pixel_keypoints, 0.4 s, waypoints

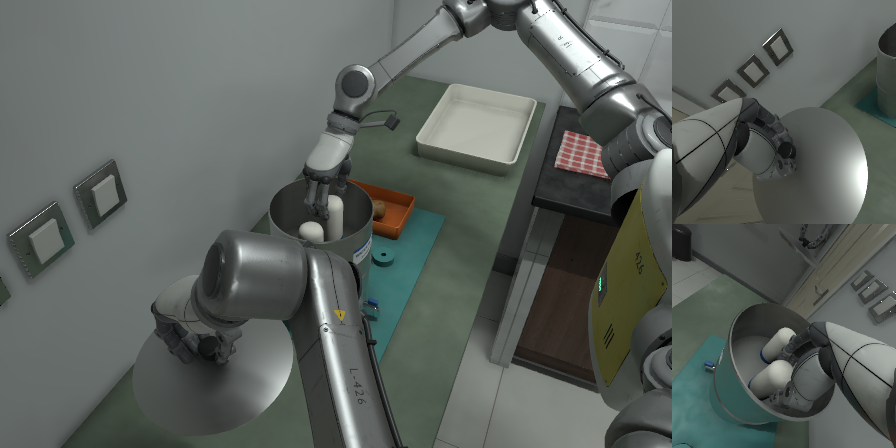R -11 -39 1074, -1 76 66, -58 53 -62, 43, tips 14 20 134, 26 80 136, 6 78 136, -10 45 61. L -158 153 674, -1 76 65, 83 37 -42, 22, tips 15 -30 134, 25 -68 135, 7 -69 136, -11 -63 131. Base. Camera 1775, 1 -76 -65

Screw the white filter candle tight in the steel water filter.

R493395499498455504488486494t500498500i500503500m500503500r500500500 L358582499381687504365673495t496481495i498511496m500505498r500499500 B500500500
